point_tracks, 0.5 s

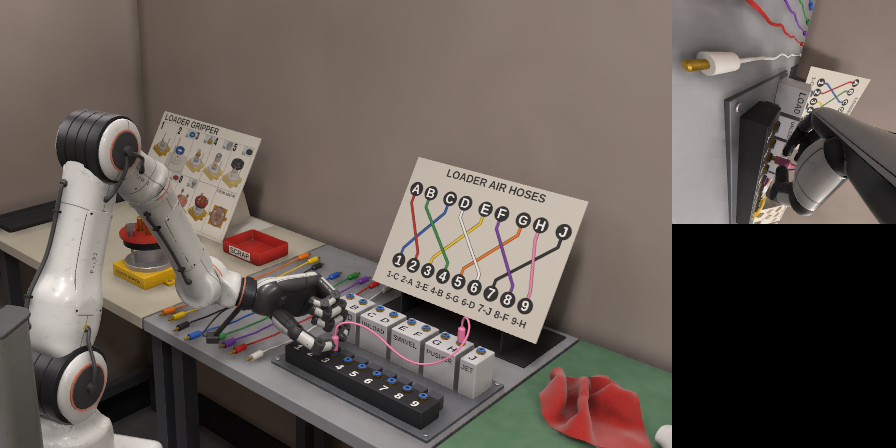R 10 230 1648, 77 56 -32, 54 -30 78, 8, tips 24 46 154, 25 88 157, 9 62 105, -14 57 94, -30 55 84. Base. Camera 890, 2 -93 -36
0: (293.5, 305.6, 1.686)
1: (336.2, 345.3, 1.638)
2: (344.0, 339.4, 1.659)
3: (0.024, 0.046, 0.154)
4: (0.025, 0.088, 0.157)
5: (0.009, 0.062, 0.105)
6: (-0.014, 0.057, 0.094)
7: (-0.030, 0.055, 0.084)
base: (0.000, 0.000, 0.000)

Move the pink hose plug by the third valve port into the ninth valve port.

0: (294.1, 305.8, 1.686)
1: (337.8, 344.8, 1.640)
2: (343.6, 340.4, 1.656)
3: (0.024, 0.048, 0.154)
4: (0.025, 0.083, 0.157)
